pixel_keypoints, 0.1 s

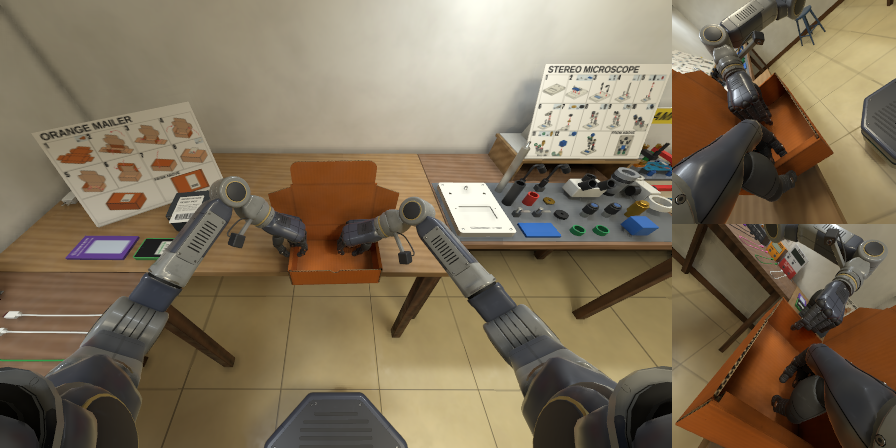R 37 84 704, -20 53 82, -98 -12 -16, 10, tips 15 29 124, 16 65 125, 6 43 75, -10 40 66, -22 39 60. L -116 81 663, -1 67 74, -100 1 -2, 9, tips 15 -29 123, 16 -62 124, 7 -43 69, -10 -40 61, -22 -40 56. Base. Head 0 48. Camera 1361, 0 -67 -74

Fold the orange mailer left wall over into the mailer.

R523514513519546512504543508t502485502i500500500m500500500r500500500l500500500 L449502510454544509461544508t500497501i500499501m500499506r500500505l501500504 E501500
